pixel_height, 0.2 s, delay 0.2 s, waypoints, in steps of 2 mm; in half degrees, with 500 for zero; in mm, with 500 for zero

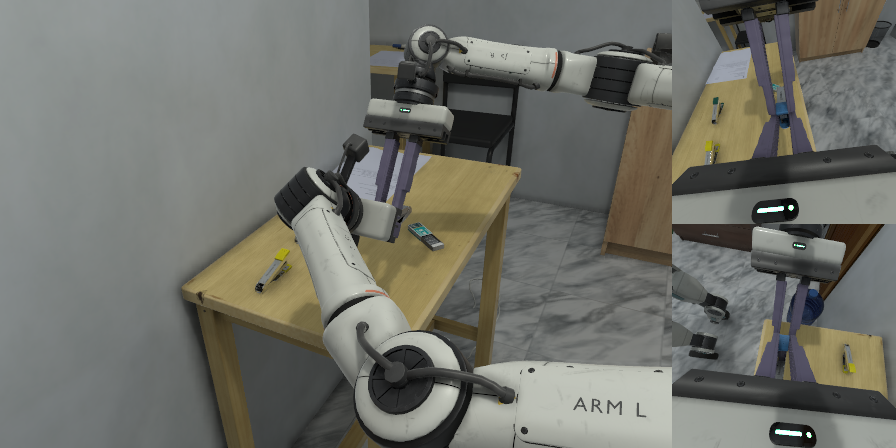R 59 400 757, -28 83 -49, -87 -1 49, 18. L 56 430 750, 40 57 72, 87 1 -49, 18. Camera 1343, -3 49 87, 100 5 0

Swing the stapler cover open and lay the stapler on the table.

R387198480486500508483 L384227457506500497482
